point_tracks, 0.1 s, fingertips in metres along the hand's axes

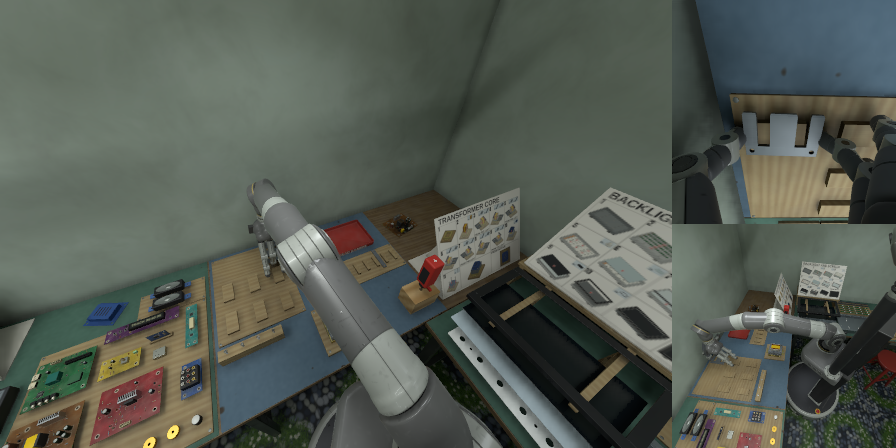R -273 114 923, -10 77 62, 41 61 -68, 89, tips 0 -59 176, 30 110 168, 0 53 178, -30 111 168. Base. Camera 734, 0 -73 -68
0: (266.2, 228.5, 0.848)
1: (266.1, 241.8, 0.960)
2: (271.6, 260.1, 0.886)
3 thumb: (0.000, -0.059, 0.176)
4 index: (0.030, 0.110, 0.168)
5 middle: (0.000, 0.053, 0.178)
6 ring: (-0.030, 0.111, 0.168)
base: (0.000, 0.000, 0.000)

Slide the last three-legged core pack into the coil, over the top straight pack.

0: (266.0, 227.5, 0.843)
1: (266.3, 242.1, 0.950)
2: (271.1, 258.0, 0.886)
3 thumb: (0.000, -0.033, 0.173)
4 index: (0.030, 0.102, 0.173)
5 middle: (0.000, 0.019, 0.172)
6 ring: (-0.030, 0.103, 0.173)
